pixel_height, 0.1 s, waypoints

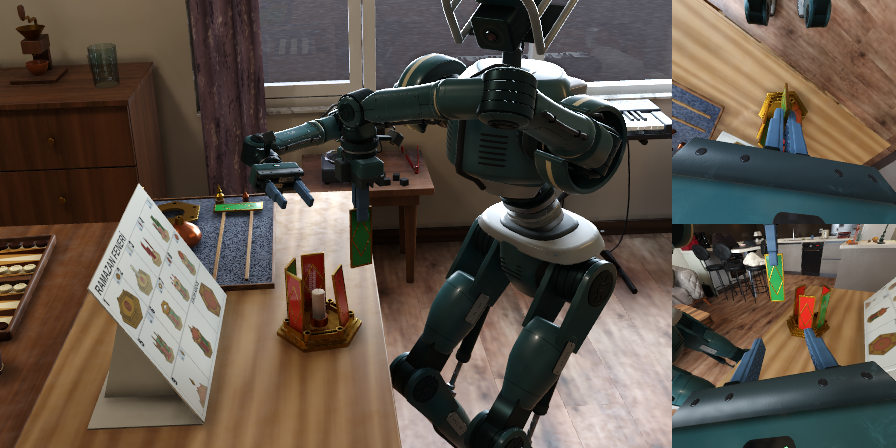R -109 717 1663, 47 25 -84, -84 -17 -52, 56. L 26 659 1461, 0 100 1, 39 1 -92, 4. Base. Camera 880, -1 42 91, 100 3 0

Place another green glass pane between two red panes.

R279199139519490536500 L374234213499511499496 B500501500
